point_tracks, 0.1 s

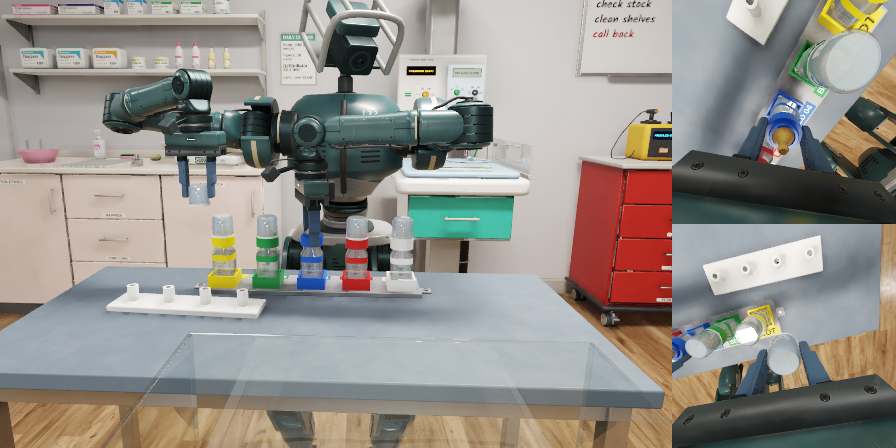R -280 -66 996, 0 98 22, -100 -2 9, 42. L -49 27 979, 0 98 22, -25 -21 95, 44. Base. Camera 354, 1 -98 -22
0: (194.2, 130.8, 0.970)
1: (212.5, 190.8, 0.994)
2: (183.0, 190.3, 0.999)
10: (309.8, 176.9, 0.953)
11: (307.5, 232.8, 1.010)
12: (313.8, 240.4, 0.949)
base: (0.000, 0.000, 0.000)

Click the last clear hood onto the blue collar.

0: (194.2, 130.8, 0.970)
1: (211.0, 190.8, 0.994)
2: (184.3, 190.4, 0.999)
10: (309.9, 177.9, 0.954)
11: (307.1, 233.0, 1.016)
12: (314.2, 242.0, 0.946)
